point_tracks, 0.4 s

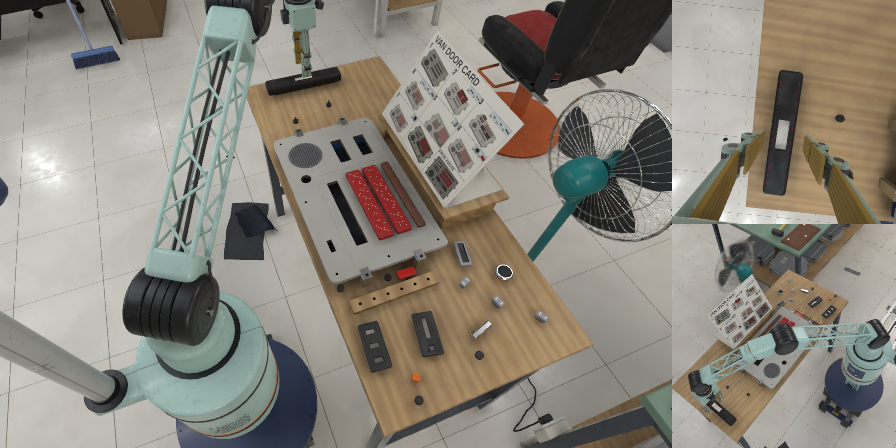R -122 -587 1539, 0 57 82, 33 78 -54, 75. Base. Camera 1036, 0 -57 -82
0: (299.8, 32.3, 1.440)
1: (298.2, 55.8, 1.564)
2: (305.7, 70.7, 1.513)
base: (0.000, 0.000, 0.000)

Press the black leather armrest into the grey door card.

0: (300.0, 41.1, 1.471)
1: (298.4, 63.4, 1.595)
2: (305.7, 78.3, 1.544)
